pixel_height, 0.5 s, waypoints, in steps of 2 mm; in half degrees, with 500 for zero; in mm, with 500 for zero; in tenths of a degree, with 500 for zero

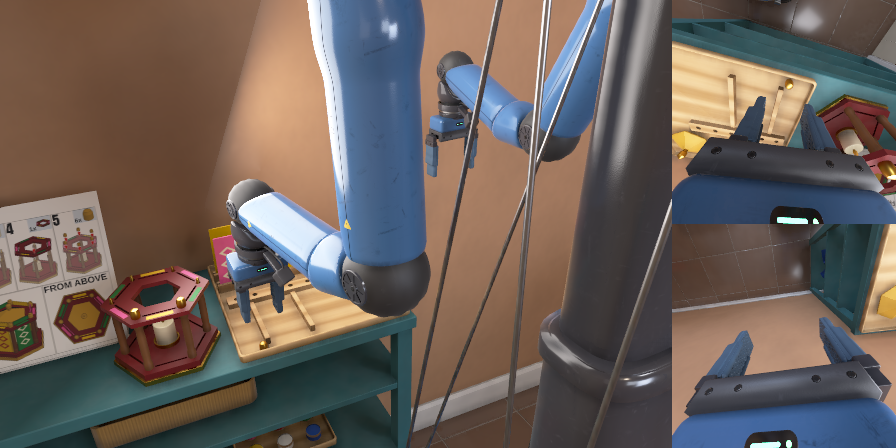R 247 446 1178, 0 100 0, -91 0 -42, 94. L -163 556 794, -6 99 12, -90 0 -44, 50. Base. Camera 1450, -2 44 90, 100 5 0

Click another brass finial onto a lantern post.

R450165502 L268338411500508500500 B500500500
